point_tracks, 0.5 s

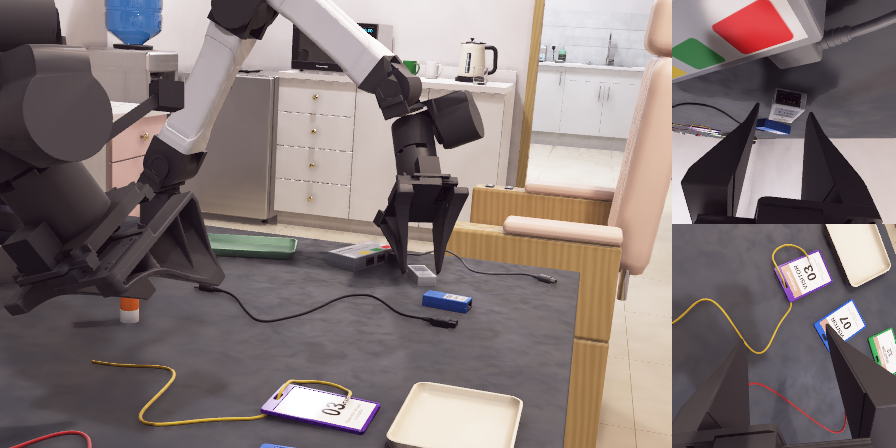R -124 42 681, 47 77 43, 80 -18 -57, 75. L 112 54 1154, 8 88 -47, 98 2 19, 45. Camera 1116, 6 -97 -22
0: (85.1, 153.4, 0.630)
1: (135.4, 285.2, 0.708)
2: (220.3, 267.9, 0.654)
10: (408.7, 186.2, 1.210)
11: (442.7, 264.2, 1.160)
12: (395.7, 263.8, 1.148)

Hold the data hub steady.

10: (408.4, 189.8, 1.210)
11: (437.2, 267.8, 1.159)
12: (401.2, 267.6, 1.149)
